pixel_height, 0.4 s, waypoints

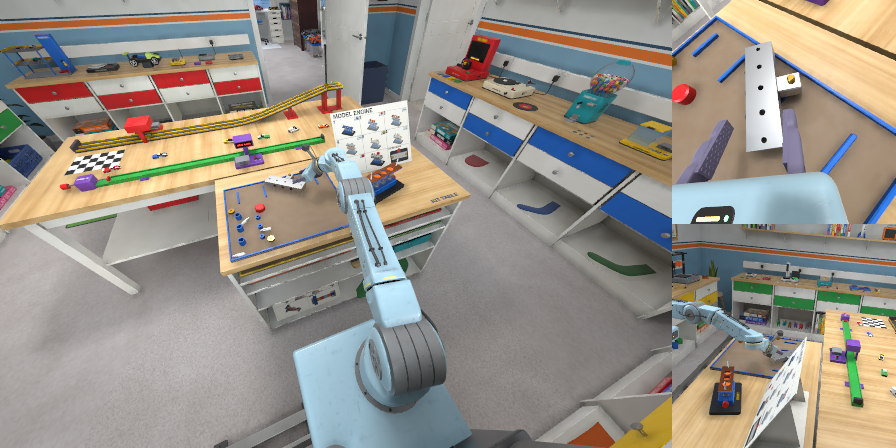R -158 615 863, -81 52 28, 32 -1 95, 61. Base. Camera 697, 0 75 66, 100 0 0

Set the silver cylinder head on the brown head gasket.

R298177052499498501500 B500500500
